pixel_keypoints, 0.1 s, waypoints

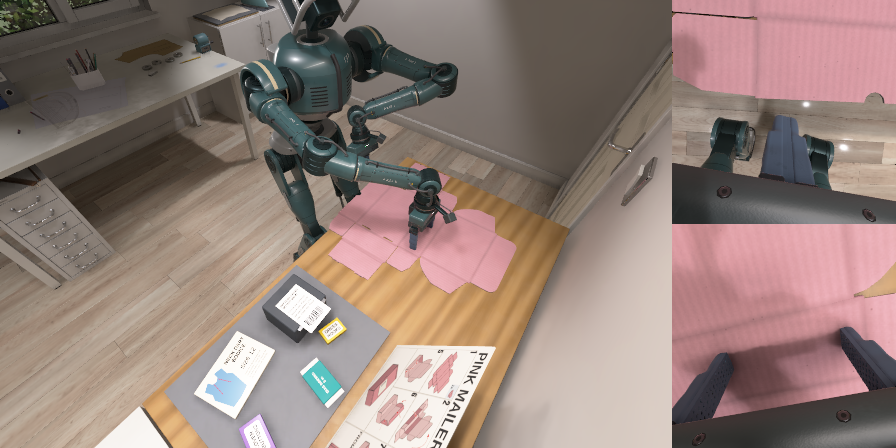R 271 34 1000, 10 70 71, -61 60 -51, 100. L 117 -198 1183, 23 79 57, -74 52 -43, 0. Base. Camera 1621, -1 -65 -76

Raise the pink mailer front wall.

R588475504593497506574536502 L524379505528425505532421505 B500500500
